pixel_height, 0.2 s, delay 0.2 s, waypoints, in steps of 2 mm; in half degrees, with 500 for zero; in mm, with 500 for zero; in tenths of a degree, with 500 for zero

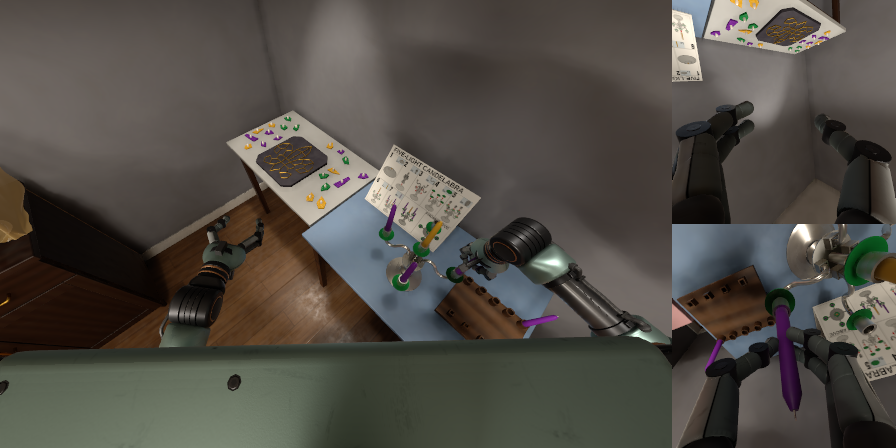R 393 603 250, 19 96 20, -44 -10 89, 6, tips 0 -13 144, 12 11 146, -12 11 146. L -252 506 325, 6 25 97, -98 -17 10, 68, tips 0 43 146, 12 -41 147, -12 -42 147. Base. Camera 1683, 0 84 54, 100 0 0

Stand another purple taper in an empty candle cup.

R472263539500500500494t500511495i500489495m500490496 L241222588500500500501t500500500i500500500m500500500 B500500500
